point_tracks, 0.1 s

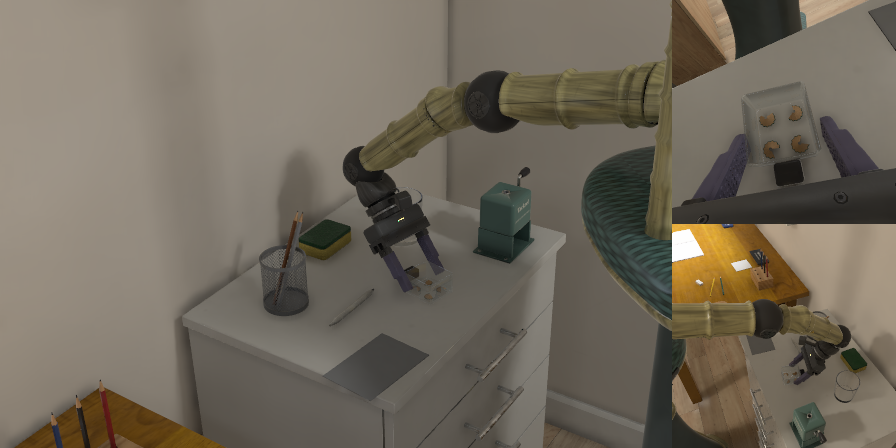R 154 93 1799, 47 88 -7, -75 35 -56, 71. Camera 986, -5 -87 -48
0: (389.3, 216.1, 1.807)
1: (438.1, 265.4, 1.825)
2: (402.8, 284.8, 1.773)

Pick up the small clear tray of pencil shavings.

0: (389.5, 216.5, 1.806)
1: (438.2, 265.9, 1.824)
2: (402.9, 285.2, 1.773)
